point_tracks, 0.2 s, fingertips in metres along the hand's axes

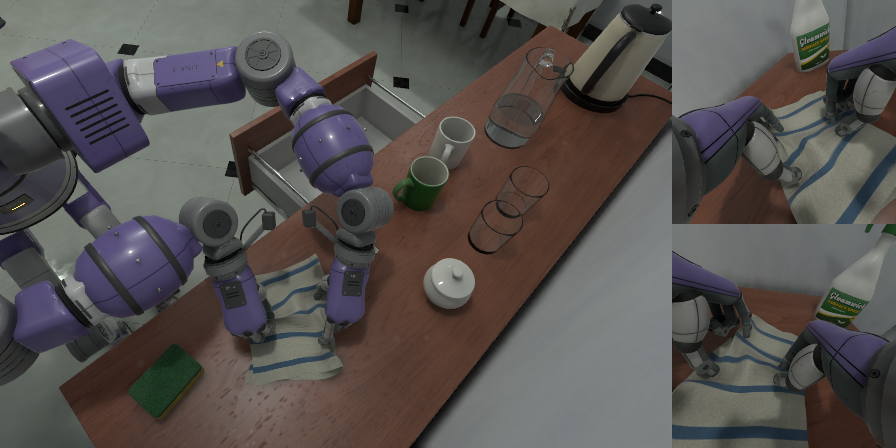R -117 172 694, 20 47 86, 17 85 -50, 0, tips 16 35 124, 17 54 125, 6 44 73, -10 40 65. L -27 165 707, -35 51 78, -10 -86 51, 43, tips 16 -8 124, 15 -88 124, 6 -43 74, -10 -40 66. Camera 1545, 8 -52 -85
0: (240.9, 300.2, 0.591)
1: (267.9, 315.4, 0.699)
2: (268.8, 326.5, 0.689)
3 thumb: (0.016, 0.035, 0.124)
4 index: (0.017, 0.054, 0.125)
5 middle: (0.006, 0.044, 0.073)
6 ring: (-0.010, 0.040, 0.065)
10: (345.2, 290.1, 0.613)
11: (318.5, 298.5, 0.723)
12: (321.5, 333.0, 0.691)
13 thumb: (0.016, -0.008, 0.124)
14 index: (0.015, -0.088, 0.124)
15 middle: (0.006, -0.043, 0.074)
16 ring: (-0.010, -0.040, 0.066)

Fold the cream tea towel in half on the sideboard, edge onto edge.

0: (241.6, 301.1, 0.594)
1: (268.0, 316.1, 0.702)
2: (269.0, 327.2, 0.692)
3 thumb: (0.015, 0.036, 0.124)
4 index: (0.016, 0.055, 0.125)
5 middle: (0.006, 0.044, 0.072)
10: (345.2, 290.4, 0.616)
11: (319.7, 310.1, 0.715)
12: (320.6, 320.9, 0.705)
13 thumb: (0.018, -0.047, 0.116)
14 index: (0.019, -0.050, 0.117)
15 middle: (0.006, -0.043, 0.071)
16 ring: (-0.010, -0.040, 0.063)
